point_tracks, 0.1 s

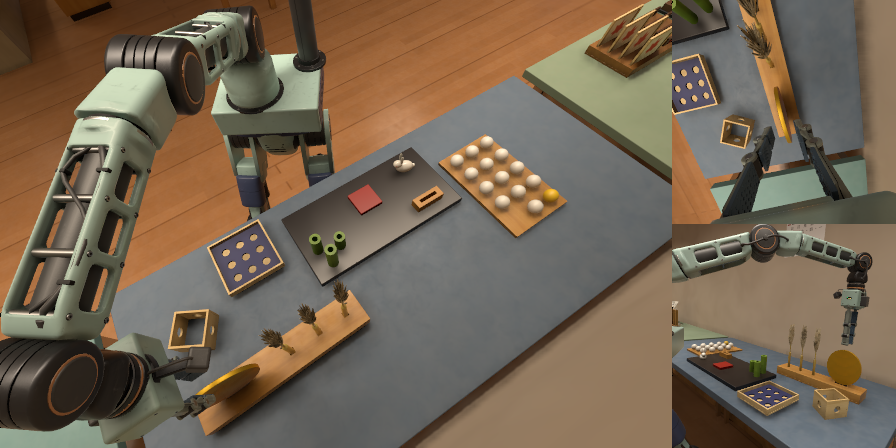R -219 256 508, 8 46 88, 55 72 -43, 36. Base. Camera 772, -8 -47 -88
0: (151.2, 384.7, 0.402)
1: (189.1, 370.2, 0.520)
2: (202.3, 403.6, 0.496)
base: (0.000, 0.000, 0.000)

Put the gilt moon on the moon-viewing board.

0: (156.0, 383.1, 0.414)
1: (192.5, 369.7, 0.532)
2: (205.5, 402.2, 0.508)
